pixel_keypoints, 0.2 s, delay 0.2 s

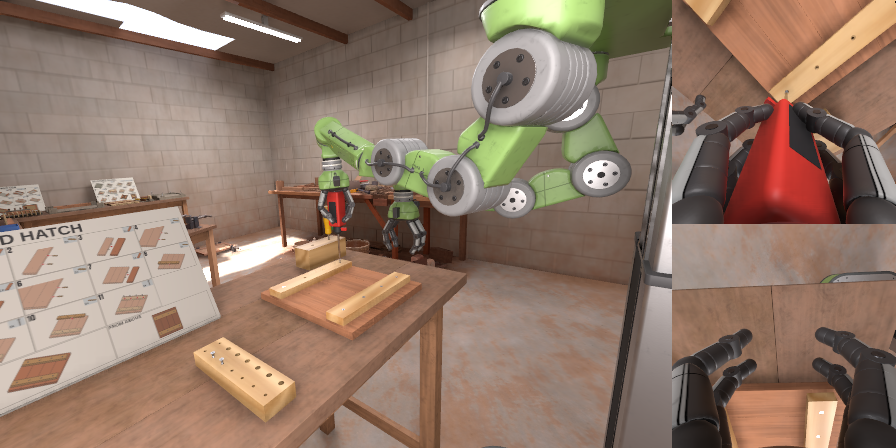R 217 73 977, 5 98 21, 74 10 -67, 63, tips 19 -39 146, 18 40 146, -18 39 146, -18 -39 146. L 4 -18 943, 10 97 24, -99 12 -7, 17, tips 22 15 144, 18 -18 145, -18 -16 145, -18 18 145. Base. Camera 364, -6 -98 -21

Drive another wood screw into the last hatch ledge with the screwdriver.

R566477500554530504579535497t500500500i500500500m500501500r500499500 L495434502496493502503492501t497471484i499544472m499543471r499458473 B500500500
